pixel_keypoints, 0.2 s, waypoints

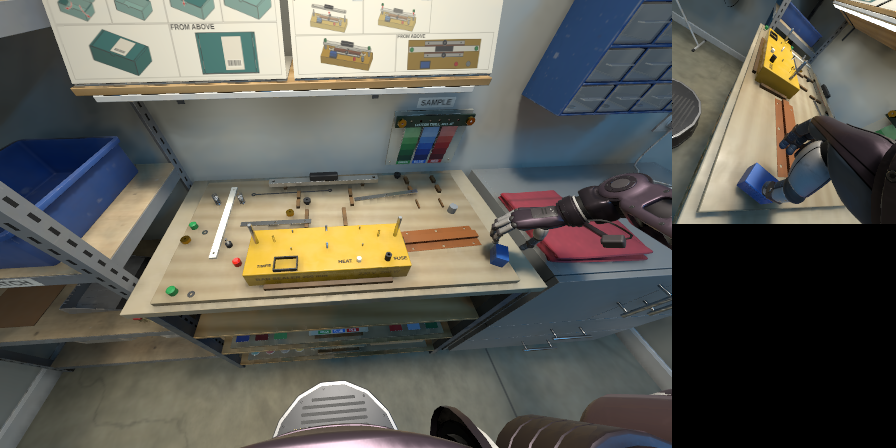R 426 46 549, 0 66 75, -92 -29 26, 46, tips 13 10 104, 18 68 105, 3 69 105, -10 69 102, -23 70 92. Base. Camera 544, 0 -66 -75

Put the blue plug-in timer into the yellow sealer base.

R703477510687535507654521510t500500500i500500500m500500500r500500500l500500500 B500500500
